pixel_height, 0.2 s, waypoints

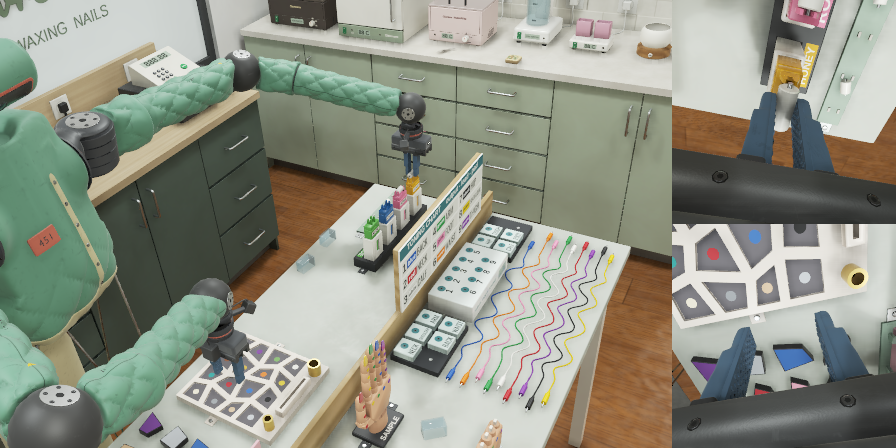R -329 1097 1043, 0 100 0, 86 0 -52, 50. L 138 1077 1798, 0 100 0, -85 0 53, 15. Base. Camera 1246, -5 57 82, 100 9 0

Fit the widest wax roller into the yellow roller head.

R228371149500500500500 L411171166500500500495 B500500500
